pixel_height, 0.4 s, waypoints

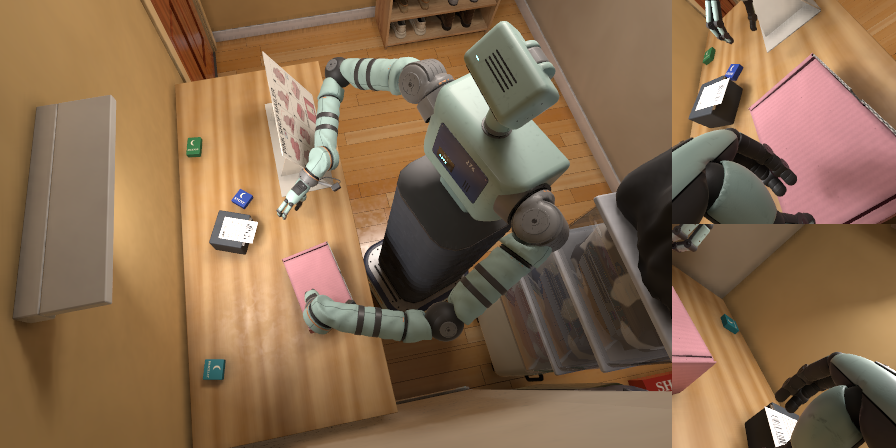R -168 1151 511, -33 91 -26, -64 -41 -65, 44, tips 13 11 104, 18 68 105, 3 67 105. L -73 1157 211, 14 97 -20, 55 -24 -80, 26, tips 13 -20 104, 18 -59 105, 3 -59 105. Base. Camera 1300, -2 93 38, 100 2 0

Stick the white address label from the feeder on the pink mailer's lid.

R274210149541496522501t500500500i500501500m500500500 L318307144500500500501t500500500i500500500m500499500 B500500500
